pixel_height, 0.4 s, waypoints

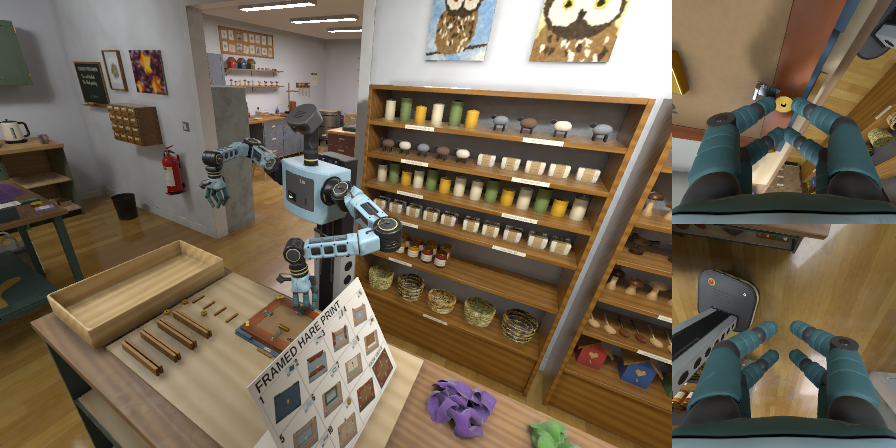R -546 574 1414, 0 100 0, -91 0 41, 12, tips 18 -14 131, 19 14 131, -19 14 131, -19 -14 131. L -69 724 865, 20 98 -6, 27 0 96, 13, tips 18 14 130, 19 -15 131, -19 -5 127, -19 5 127. Base. Camera 787, 2 42 91, 100 -4 0

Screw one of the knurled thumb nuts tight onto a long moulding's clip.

R217203213500500500499i500500500m500500500r500500500 L307304062500430500487t500482492i500529484m500517490r500483490 B500500500
